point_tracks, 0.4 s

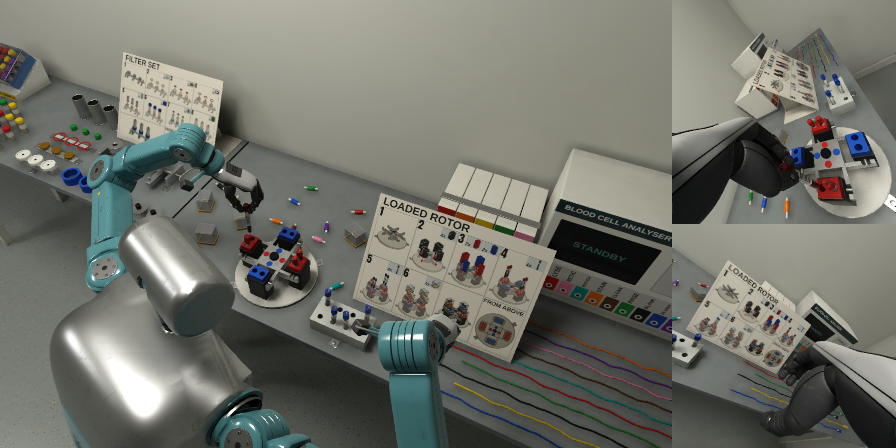R 160 232 846, 0 68 74, 70 -52 48, 51, tips 15 14 124, 21 79 125, 4 80 125. L -228 -41 1217, -1 68 73, -100 4 -5, 7, tips 16 -37 124, 21 -58 125, 4 -59 125. Base. Camera 1092, 0 -68 -74
0: (437.2, 319.1, 0.758)
1: (414.0, 368.9, 0.829)
2: (438.8, 342.4, 0.863)
3: (0.015, 0.014, 0.124)
4: (0.021, 0.079, 0.125)
5: (0.004, 0.080, 0.125)
10: (237.9, 170.7, 1.129)
11: (239.2, 207.1, 1.217)
12: (249.8, 206.7, 1.218)
13: (0.016, -0.037, 0.124)
14: (0.021, -0.058, 0.125)
15: (0.004, -0.059, 0.125)
base: (0.000, 0.000, 0.000)

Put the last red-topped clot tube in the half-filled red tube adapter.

0: (437.4, 319.4, 0.758)
1: (414.2, 369.1, 0.829)
2: (439.0, 342.8, 0.863)
4: (0.022, 0.080, 0.125)
5: (0.004, 0.081, 0.125)
10: (238.9, 175.8, 1.142)
11: (241.2, 211.3, 1.230)
12: (249.1, 211.0, 1.231)
13: (0.017, -0.051, 0.119)
14: (0.020, -0.049, 0.121)
15: (0.005, -0.053, 0.122)
